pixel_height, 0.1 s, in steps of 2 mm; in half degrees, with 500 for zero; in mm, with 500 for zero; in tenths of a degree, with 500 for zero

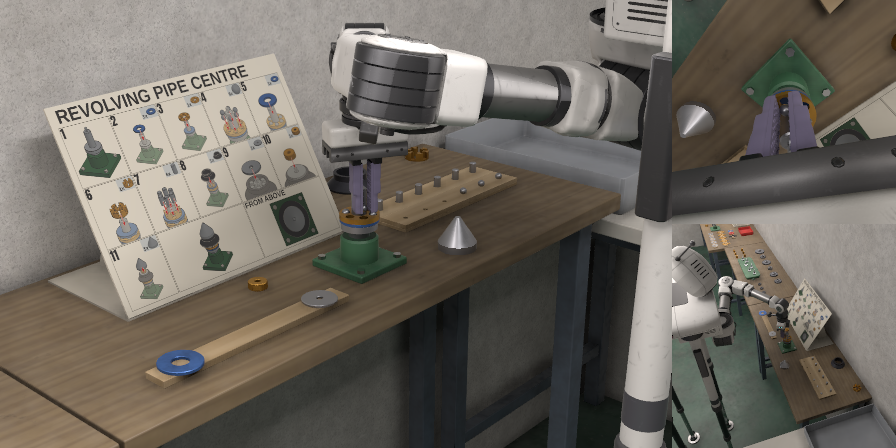R 32 557 1484, 0 100 0, -96 0 -27, 11. Base. Camera 1524, -1 37 93, 100 2 0

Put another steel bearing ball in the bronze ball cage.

R365209478500500500497 B500500500
